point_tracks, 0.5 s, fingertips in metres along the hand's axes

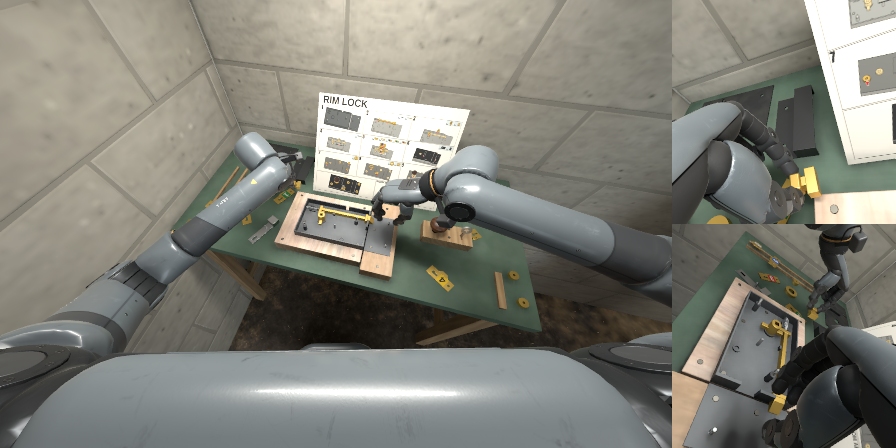R 134 -16 570, -1 54 84, -87 -41 26, 24, tips 17 26 124, 25 67 125, 6 67 124, -13 40 67. L -144 -136 717, 19 56 81, 17 79 -59, 3, tips 18 -33 123, 25 -59 125, 6 -45 63, -14 -43 56. Base. Camera 1452, 0 -55 -84
0: (399.5, 184.4, 0.469)
1: (396.0, 220.2, 0.564)
2: (379.7, 213.1, 0.575)
3 thumb: (0.017, 0.026, 0.124)
4 index: (0.025, 0.067, 0.125)
5 middle: (0.006, 0.067, 0.124)
6 ring: (-0.013, 0.040, 0.067)
10: (274.8, 149.6, 0.620)
11: (290.3, 182.9, 0.710)
12: (290.0, 178.1, 0.724)
13 thumb: (0.018, -0.033, 0.123)
14 index: (0.025, -0.059, 0.125)
15 middle: (0.006, -0.045, 0.063)
16 ring: (-0.014, -0.043, 0.056)
base: (0.000, 0.000, 0.000)

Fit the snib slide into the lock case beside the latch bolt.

0: (399.5, 184.4, 0.468)
1: (396.0, 220.2, 0.564)
2: (379.6, 213.1, 0.575)
5 middle: (0.006, 0.067, 0.125)
10: (297.7, 149.7, 0.608)
11: (307.4, 186.0, 0.692)
12: (309.9, 181.8, 0.704)
13 thumb: (0.022, -0.048, 0.119)
14 index: (0.024, -0.044, 0.119)
